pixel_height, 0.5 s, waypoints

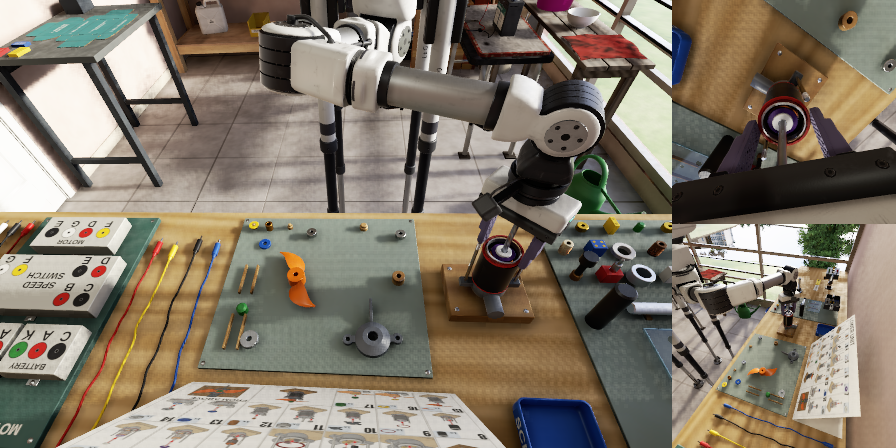R 238 442 339, 0 100 0, -66 0 75, 60. Base. Camera 582, -4 74 67, 100 6 0

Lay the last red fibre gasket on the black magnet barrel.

R503248136500500500497 B500500500
